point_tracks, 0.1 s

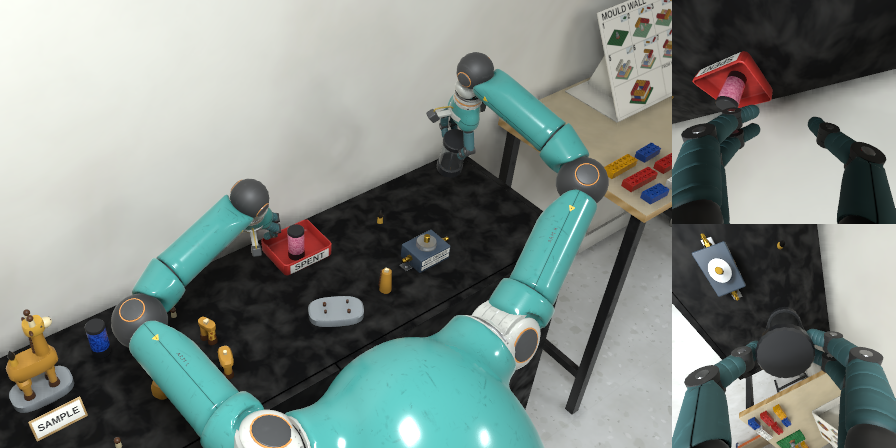R 265 -179 1768, -3 51 86, -32 -82 48, 46, tips 0 -32 145, 12 32 147, -12 32 147. L -182 17 1702, -10 28 96, -98 12 -14, 53, tips 0 36 146, 12 -35 147, -12 -35 147. Base. Camera 1299, 1 -75 -67
0: (464.3, 107.2, 1.665)
1: (460.9, 153.5, 1.752)
2: (449.2, 130.3, 1.784)
3: (0.000, -0.032, 0.145)
4: (0.012, 0.032, 0.147)
5: (-0.012, 0.032, 0.147)
10: (248.9, 215.0, 1.587)
11: (231.8, 233.4, 1.697)
12: (266.3, 229.0, 1.707)
13: (0.000, 0.036, 0.146)
14: (0.012, -0.035, 0.147)
15: (-0.012, -0.035, 0.147)
base: (0.000, 0.000, 0.000)

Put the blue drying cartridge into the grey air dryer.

0: (464.2, 107.1, 1.665)
1: (459.6, 150.8, 1.755)
2: (450.5, 132.8, 1.780)
3: (0.000, -0.006, 0.137)
4: (0.012, 0.011, 0.141)
5: (-0.012, 0.011, 0.141)
10: (230.7, 226.3, 1.562)
11: (211.2, 246.0, 1.668)
12: (246.0, 239.2, 1.684)
13: (0.000, 0.035, 0.146)
